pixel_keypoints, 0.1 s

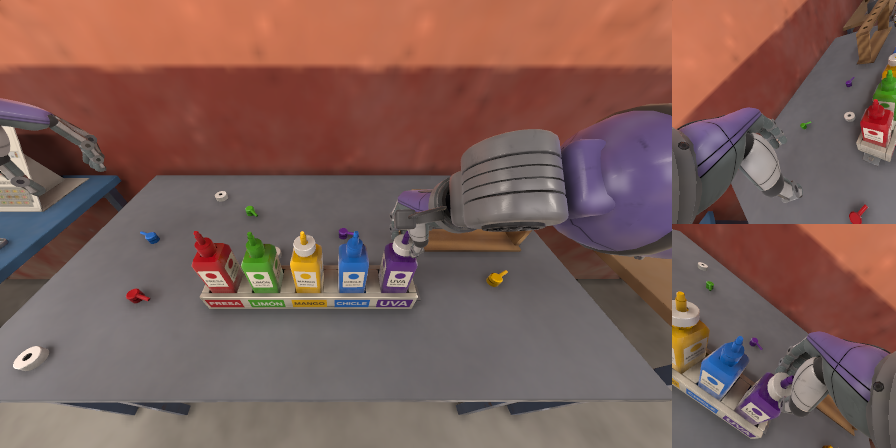R 122 33 399, 0 71 71, -8 -71 70, 27, tips 4 26 123, 25 66 125, 7 68 125, -10 43 56. L -437 -81 363, 0 71 71, -50 61 -61, 65, tips 15 -7 125, 21 -86 126, 4 -87 126, -12 -86 121. Base. Head 0 45. Camera 487, 0 -71 -71

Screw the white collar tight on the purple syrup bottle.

R587443500573537513563516487t521528491i496489496m499485494r500500500 L152299498196445494264406503i500499500m500499500r500500500 B500500500
